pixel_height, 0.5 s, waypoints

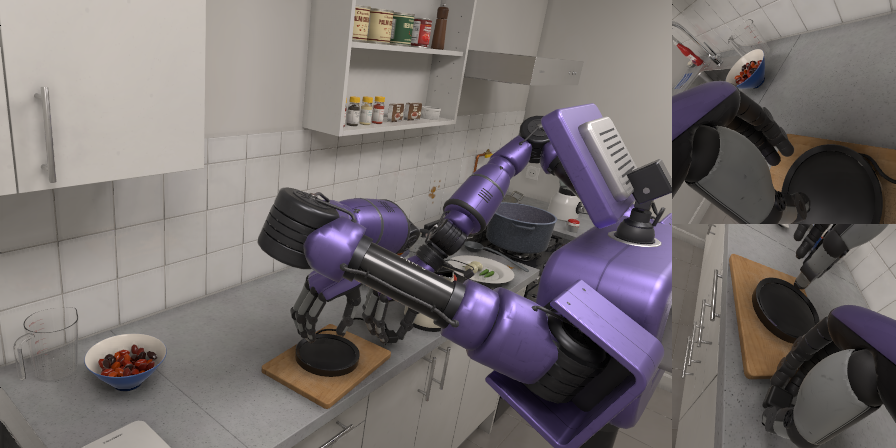R 248 828 1388, -1 100 1, -95 0 -31, 31, tips 27 52 217, 37 109 220, 7 111 219, -22 105 213, -48 109 191. L 43 748 1254, -2 100 0, 98 2 17, 62, tips 27 -38 218, 36 -126 219, 7 -126 219, -21 -127 213, -48 -130 191. Camera 875, 3 34 94, 100 -10 0

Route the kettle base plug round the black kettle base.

R391333046499499500485t501514496i499490497m499495498 L324327128500500500501t500500500i500500500m500501500r500500500l500500500
